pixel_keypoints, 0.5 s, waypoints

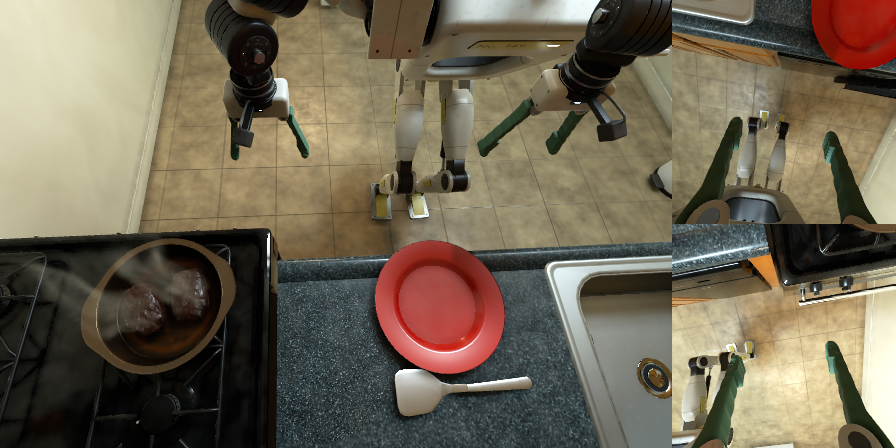R -133 -150 646, -4 39 92, -100 4 -6, 124. L 352 -150 615, -4 39 92, -100 4 -6, 124. Camera 673, 4 -38 -92

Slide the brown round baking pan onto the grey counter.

R408340488457400490385403490 L706333543639398524685398538
